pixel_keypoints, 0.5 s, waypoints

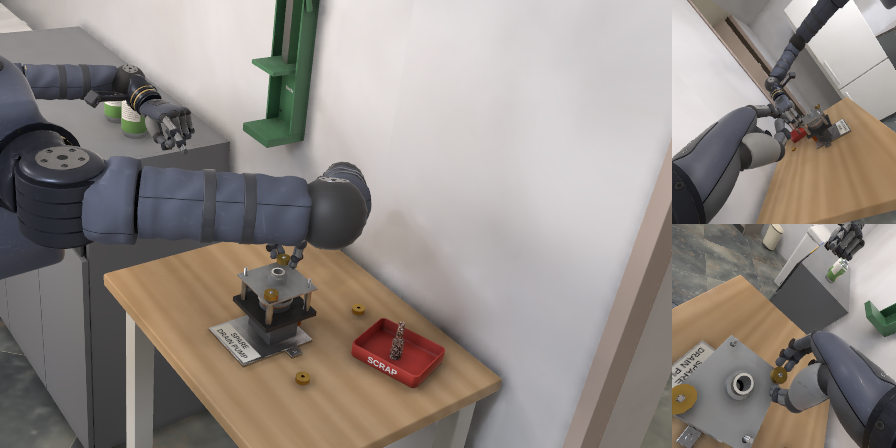R -93 59 1533, -12 86 50, -68 -44 59, 28, tips 15 25 124, 24 68 125, 6 68 125, -10 40 66, -22 39 59. L -321 -134 1673, 34 94 1, -60 21 78, 0, tips 32 -78 95, 29 -109 121, 6 -40 64, -10 -38 59, -22 -37 55. Camera 958, 12 -86 -50

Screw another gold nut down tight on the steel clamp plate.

R454461501459545514436546488t500500500i500500500r500500498 L320316501338402501342398501t500499499i500499501m500501500r500500500l500500500
